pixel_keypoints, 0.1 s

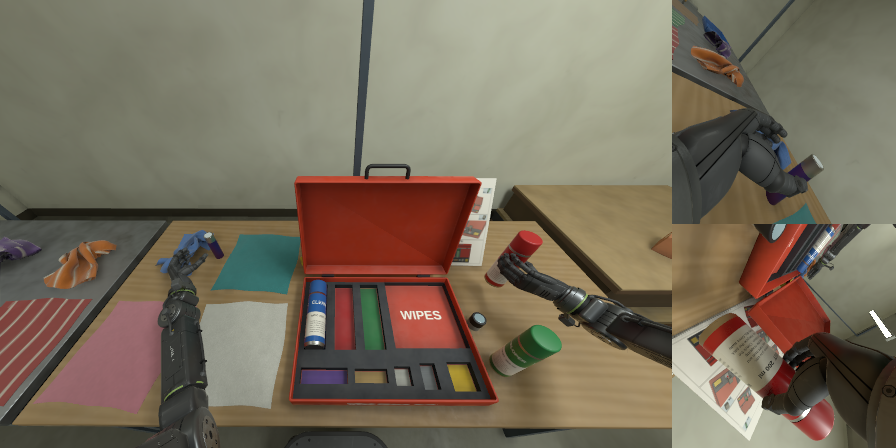R 476 101 603, 1 -67 74, -100 0 1, 45, tips 14 9 105, 17 67 105, 3 67 105, -11 66 102, -23 62 92. L -446 95 706, 26 -66 71, 97 17 -19, 59, tips 12 -4 105, 18 -76 105, 3 -76 105, -11 -76 102, -23 -75 91. Base. Head 0 43. Camera 649, 0 -73 -68

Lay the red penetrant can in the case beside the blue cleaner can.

R718603414691543440671543439t499538488i500478495m500488497r501495499l500499500 L328592500t500500500i500500500m500500500r500500500l500500500 E499500
